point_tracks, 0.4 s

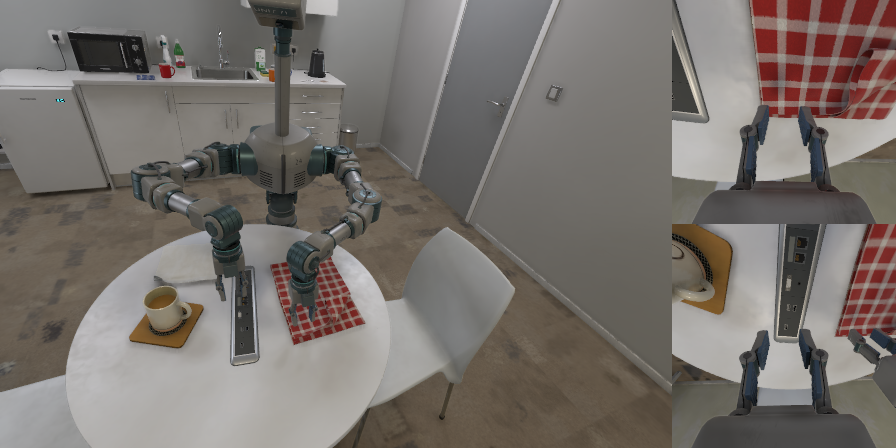R -273 181 851, -7 85 53, 93 -14 35, 39. L -94 268 919, -6 85 53, 93 -15 34, 39. Base. Camera 1562, 10 -81 -57
0: (227.3, 255.3, 0.788)
1: (220.4, 293.6, 0.841)
2: (243.6, 288.8, 0.862)
10: (302.5, 285.3, 0.855)
11: (312.1, 314.0, 0.929)
12: (292.2, 319.1, 0.908)
base: (0.000, 0.000, 0.000)

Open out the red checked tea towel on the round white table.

0: (227.5, 255.2, 0.788)
1: (220.6, 293.6, 0.841)
2: (243.8, 288.7, 0.862)
10: (302.3, 286.6, 0.860)
11: (311.6, 315.2, 0.933)
12: (291.9, 320.2, 0.913)
